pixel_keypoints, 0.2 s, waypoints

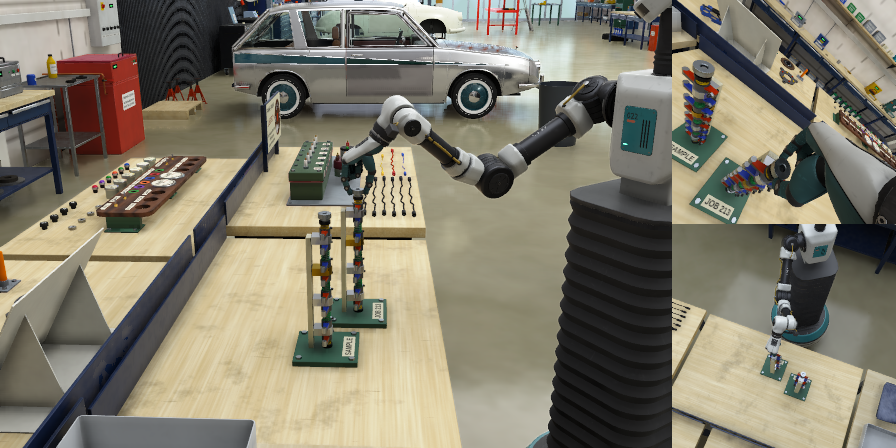R 54 -87 1768, 2 95 32, -100 0 5, 14, tips 12 26 124, 16 65 125, 7 45 63, -10 41 57, -21 41 52. Base. Camera 1587, -1 -95 -32

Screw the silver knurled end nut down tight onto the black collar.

R520379500523449497517447504t507518496i502484495m500500499r500500500l500500500 B500500500
